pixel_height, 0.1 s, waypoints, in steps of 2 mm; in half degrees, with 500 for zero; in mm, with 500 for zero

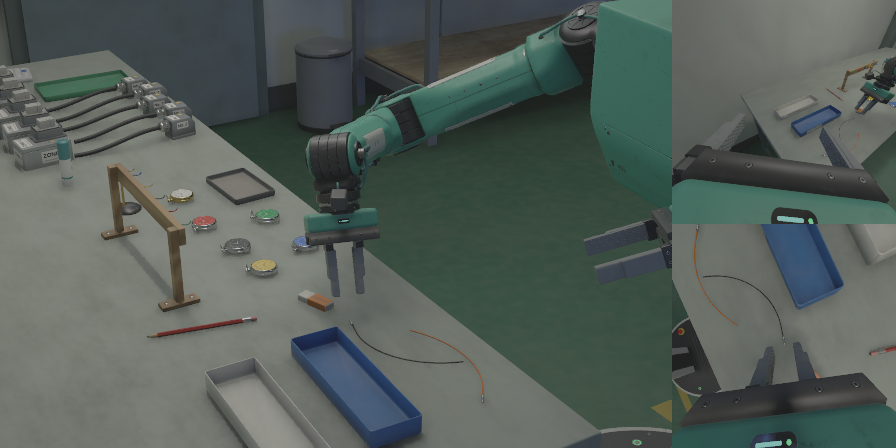R 1 829 1484, 8 92 -39, -98 0 -21, 28. L 296 586 1109, -95 32 4, 11 21 97, 110. Camera 1685, -1 44 90, 100 2 0

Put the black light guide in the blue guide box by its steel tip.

R351314408500499500494 L599257549
